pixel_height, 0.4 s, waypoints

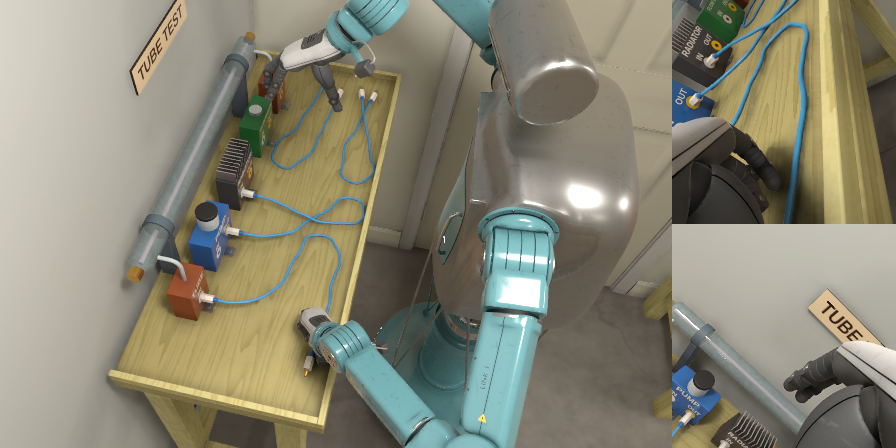R -20 692 750, 0 100 0, -98 0 21, 96, tips 15 -12 123, 21 106 124, 4 106 125. L 8 1111 489, -15 99 -7, 39 0 -92, 20, tips 17 -22 106, 17 -71 107, 7 -44 74. Base. Camera 1108, 4 81 58, 100 -5 0

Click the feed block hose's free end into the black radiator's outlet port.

R303098417 L302344000482449523493t500493498i500507498m500500498 B500500500
